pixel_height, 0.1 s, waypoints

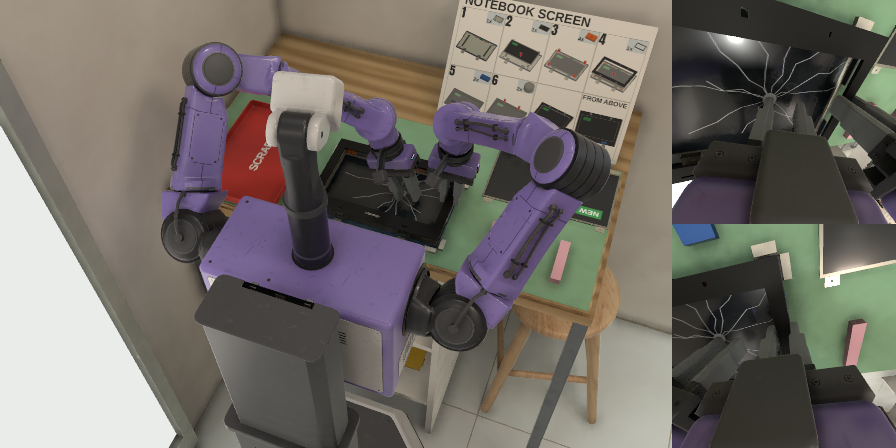R 174 1179 1009, 0 100 0, 92 0 -39, 18. L 85 1193 1032, 31 94 -13, 87 -33 -37, 29. Base. Camera 1228, -5 78 62, 100 6 0

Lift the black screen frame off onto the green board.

R450194049500501501482 L407195026500500501501 B500500500
